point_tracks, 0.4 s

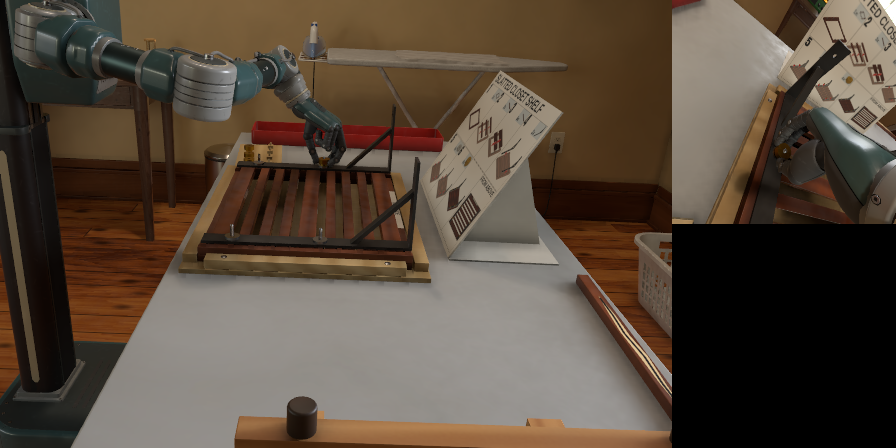R -29 -146 1428, -5 92 38, 99 9 -10, 15, tips 9 33 123, 25 60 124, 6 65 126, -10 41 56, -22 41 51. Base. Camera 464, 5 -93 -38
0: (324.1, 103.8, 1.383)
1: (314.3, 156.7, 1.430)
2: (329.6, 158.0, 1.427)
3: (0.009, 0.033, 0.123)
4: (0.025, 0.060, 0.124)
5: (0.006, 0.065, 0.126)
6: (-0.010, 0.041, 0.056)
7: (-0.022, 0.041, 0.051)
base: (0.000, 0.000, 0.000)

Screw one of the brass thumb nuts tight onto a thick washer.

0: (324.1, 103.8, 1.381)
1: (317.9, 156.7, 1.429)
2: (326.0, 158.2, 1.422)
3: (0.026, 0.057, 0.113)
4: (0.021, 0.051, 0.121)
5: (0.005, 0.046, 0.117)
6: (-0.010, 0.042, 0.056)
7: (-0.021, 0.041, 0.052)
